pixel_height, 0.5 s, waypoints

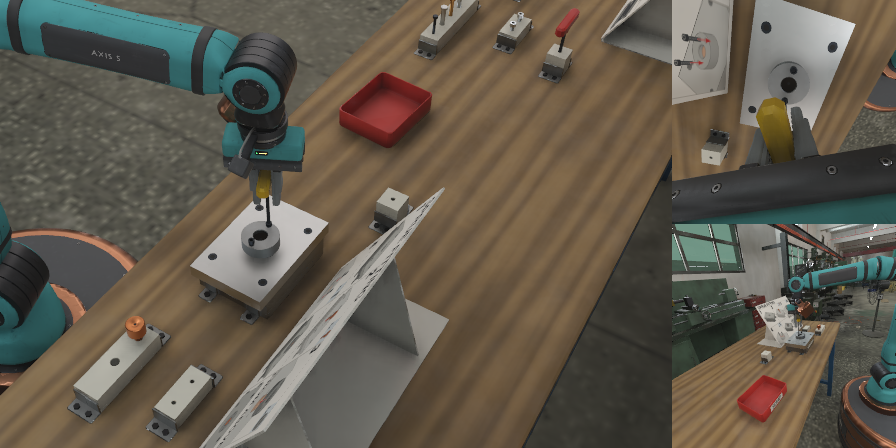R -87 891 885, 0 100 0, -100 0 7, 17. Camera 1041, 1 73 68, 100 -2 0

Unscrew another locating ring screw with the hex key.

R268194149500372500483
